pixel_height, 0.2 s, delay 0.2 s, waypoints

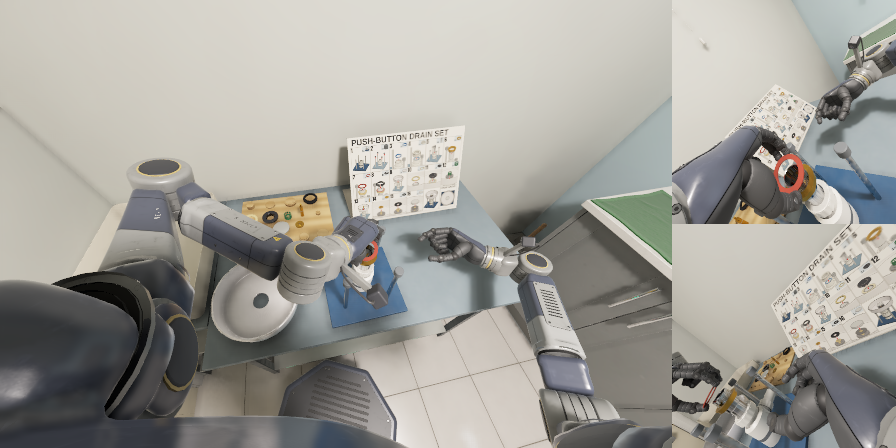R 247 513 322, -97 14 -20, -20 0 98, 29, tips 15 16 124, 15 77 125, 6 44 75, -10 40 66, -22 39 59. L 70 445 278, 20 94 28, -55 34 -77, 50, tips 15 -13 124, 24 -78 125, 6 -78 125, -10 -42 59, -21 -41 54. Base. Head 13 52. Camera 664, 0 79 62, 100 0 0

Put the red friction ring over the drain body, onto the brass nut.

R427247150500499500501t500500500i500500500m500500500r500500499l500500500 L365247219500500500486t500494499i499503499m500502499r500501501l500500500 B500500500
